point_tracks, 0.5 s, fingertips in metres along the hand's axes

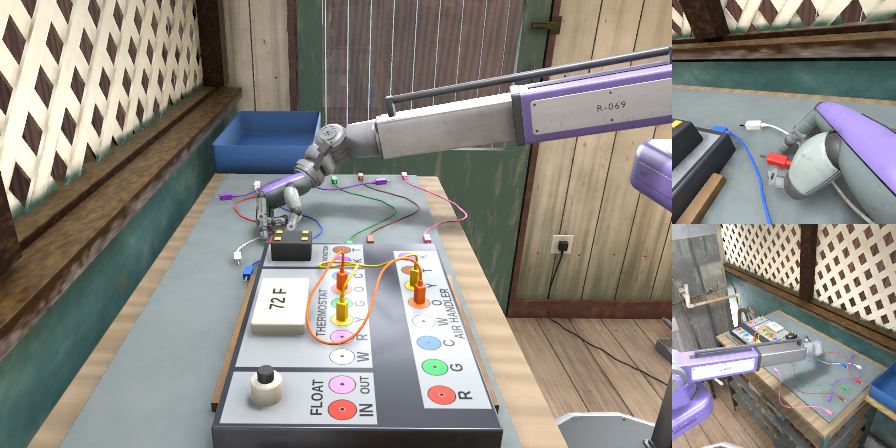R -117 20 1043, -1 94 -34, -100 -1 1, 8, tips 15 29 122, 15 67 123, 6 36 87, -8 31 78, -18 32 70. Base. Camera 467, 0 -92 -40
0: (276.4, 175.8, 1.083)
1: (280.8, 233.3, 1.043)
2: (266.3, 233.2, 1.043)
3 thumb: (0.015, 0.029, 0.122)
4 index: (0.015, 0.067, 0.123)
5 middle: (0.006, 0.036, 0.087)
6 ring: (-0.008, 0.031, 0.078)
7 little: (-0.018, 0.032, 0.070)
base: (0.000, 0.000, 0.000)

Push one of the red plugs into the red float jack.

0: (276.2, 178.9, 1.086)
1: (279.0, 236.3, 1.046)
2: (268.6, 236.3, 1.046)
3 thumb: (0.015, 0.037, 0.121)
4 index: (0.016, 0.060, 0.122)
6 ring: (-0.008, 0.032, 0.077)
7 little: (-0.018, 0.033, 0.071)
